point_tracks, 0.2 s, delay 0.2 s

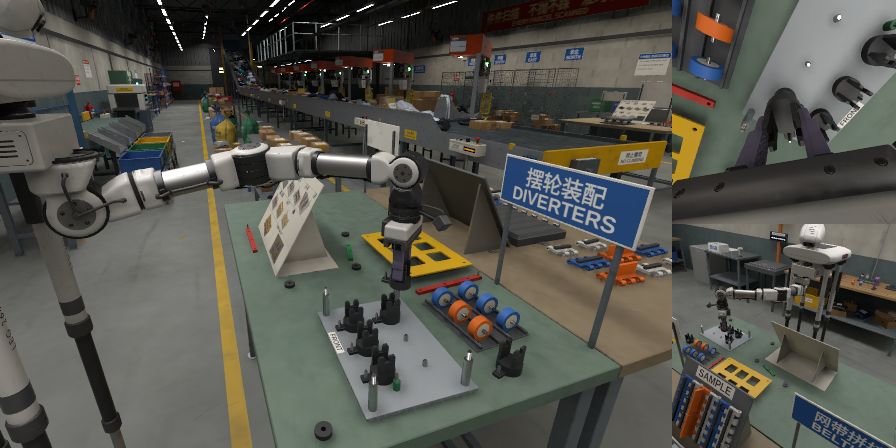R 143 101 810, 0 93 36, -48 32 -82, 35. Base. Camera 534, -1 -93 -36
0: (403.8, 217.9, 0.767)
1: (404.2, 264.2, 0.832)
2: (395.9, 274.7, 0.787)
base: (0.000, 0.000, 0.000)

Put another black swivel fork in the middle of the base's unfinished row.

0: (410.6, 236.7, 0.722)
1: (405.2, 287.6, 0.775)
2: (408.8, 292.7, 0.756)
